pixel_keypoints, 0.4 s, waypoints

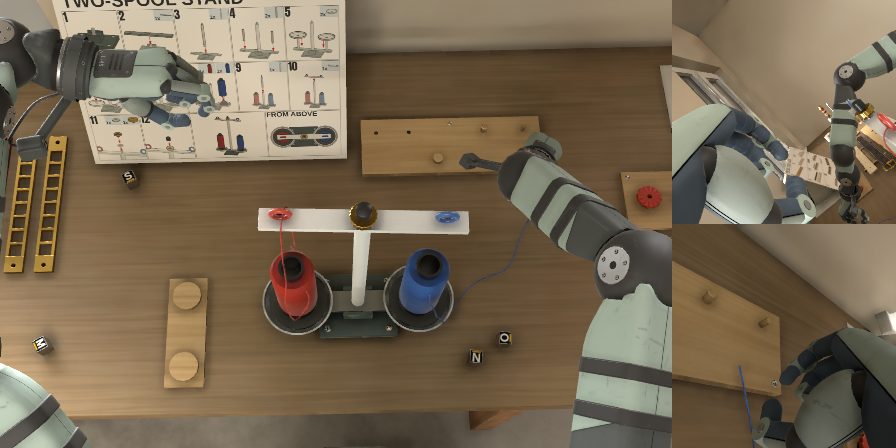R 301 -88 1229, 1 35 94, 53 -80 29, 8, tips 15 24 91, 15 54 92, 6 36 62, -8 34 55. L -144 -112 814, 63 38 67, -77 24 59, 9, tips 14 -24 91, 15 -55 91, 5 -37 62, -8 -34 55. Base. Camera 1935, -1 -35 -94

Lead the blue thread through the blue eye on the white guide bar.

R705368498687428498687409498t500500500i500500500m500500499r500500499 L270252500354349501375334498t500500500i499500500m500500500r500500500
